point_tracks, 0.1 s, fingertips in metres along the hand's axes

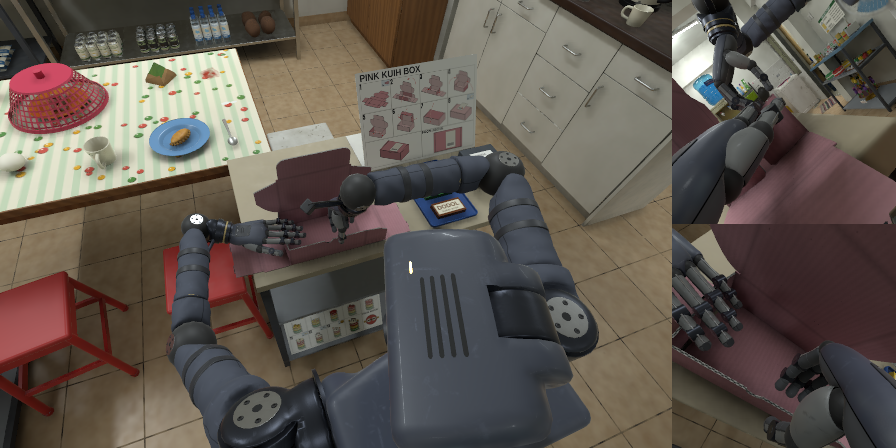R 8 23 894, 4 76 65, -28 -62 74, 30, tips 16 24 124, 21 69 125, 4 69 125, -13 69 122, -28 72 109. L -163 79 967, 57 47 68, -82 31 48, 31, tips 56 -104 74, 27 -145 95, 4 -154 102, -18 -145 98, -39 -121 86. Base. Camera 1596, 3 -60 -80
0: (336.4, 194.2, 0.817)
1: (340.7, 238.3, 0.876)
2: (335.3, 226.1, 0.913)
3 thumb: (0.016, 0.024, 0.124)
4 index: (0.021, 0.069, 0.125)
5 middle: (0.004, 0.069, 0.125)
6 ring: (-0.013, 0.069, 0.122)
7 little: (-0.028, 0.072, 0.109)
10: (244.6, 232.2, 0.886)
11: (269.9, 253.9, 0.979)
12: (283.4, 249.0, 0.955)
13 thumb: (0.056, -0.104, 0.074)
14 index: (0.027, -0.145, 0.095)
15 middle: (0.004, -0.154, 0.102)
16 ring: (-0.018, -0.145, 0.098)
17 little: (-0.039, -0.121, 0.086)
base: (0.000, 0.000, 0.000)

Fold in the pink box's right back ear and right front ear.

0: (336.5, 190.3, 0.801)
1: (339.5, 232.8, 0.872)
2: (333.5, 219.3, 0.904)
3 thumb: (0.016, 0.023, 0.124)
4 index: (0.021, 0.068, 0.125)
6 ring: (-0.012, 0.069, 0.122)
10: (247.0, 234.9, 0.897)
11: (272.5, 256.7, 0.987)
12: (282.2, 253.4, 0.971)
14 index: (0.030, -0.135, 0.106)
17 little: (-0.040, -0.118, 0.090)
